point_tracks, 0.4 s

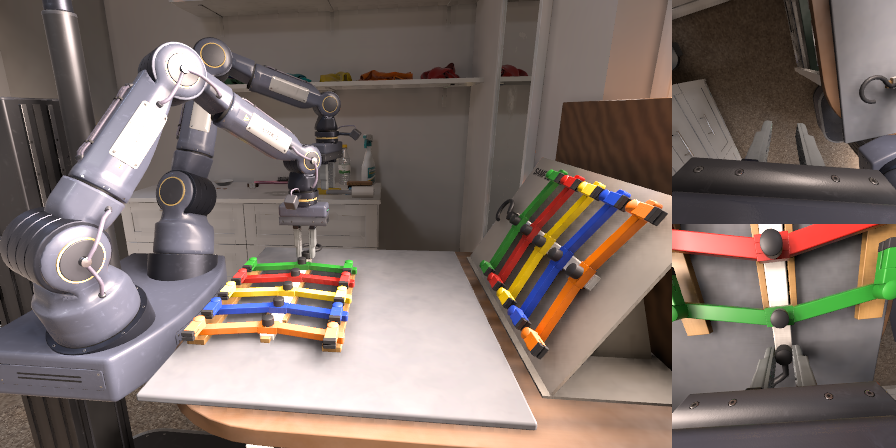R -73 68 957, 2 96 28, -99 -2 13, 21. L -24 -116 1162, 1 96 27, -45 25 -86, 30. Base. Camera 1190, -2 -96 -27
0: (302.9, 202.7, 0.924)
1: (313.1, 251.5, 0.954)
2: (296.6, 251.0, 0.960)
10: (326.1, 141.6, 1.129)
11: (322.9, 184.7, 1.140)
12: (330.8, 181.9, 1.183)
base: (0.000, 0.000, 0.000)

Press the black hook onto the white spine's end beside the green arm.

0: (303.2, 204.8, 0.926)
1: (309.2, 253.3, 0.958)
2: (301.0, 253.0, 0.961)
10: (326.0, 141.5, 1.129)
11: (322.9, 184.7, 1.140)
12: (330.8, 181.9, 1.183)
